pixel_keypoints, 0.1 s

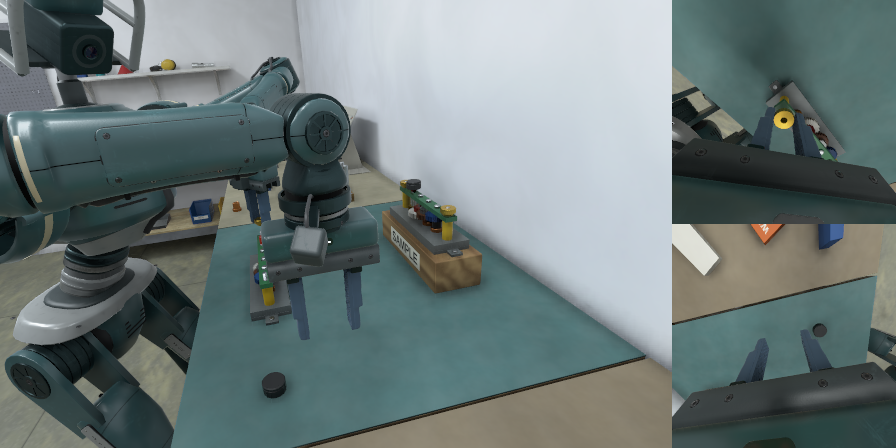R -8 107 409, 8 92 38, -97 16 -17, 46. L -165 -14 804, 8 92 38, 77 18 -61, 26. Base. Camera 384, -8 -92 -37

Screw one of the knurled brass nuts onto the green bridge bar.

R497514415537663424475683422 L414414496426495506419493486 B500500500
